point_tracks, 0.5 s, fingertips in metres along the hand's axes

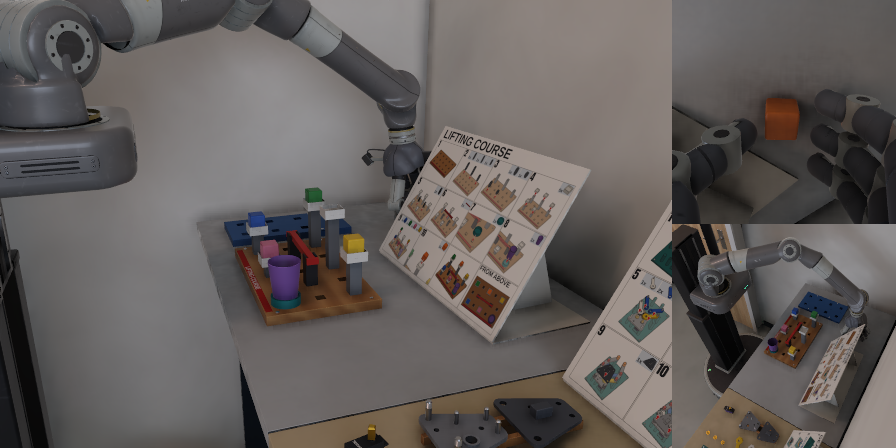R 171 -17 1387, 14 94 31, 52 -33 79, 44, tips 0 -35 176, 30 32 178, 0 33 178, -30 33 178. Base. Camera 1282, -1 -95 -32
0: (404.2, 164.6, 1.350)
1: (403.7, 219.9, 1.362)
2: (415.3, 211.0, 1.412)
3 thumb: (0.000, -0.035, 0.176)
4 index: (0.030, 0.032, 0.178)
5 middle: (0.000, 0.033, 0.178)
6 ring: (-0.030, 0.033, 0.178)
base: (0.000, 0.000, 0.000)

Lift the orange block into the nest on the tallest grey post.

0: (403.9, 171.4, 1.355)
1: (403.5, 226.5, 1.367)
2: (415.0, 217.3, 1.418)
6 ring: (-0.030, 0.032, 0.179)
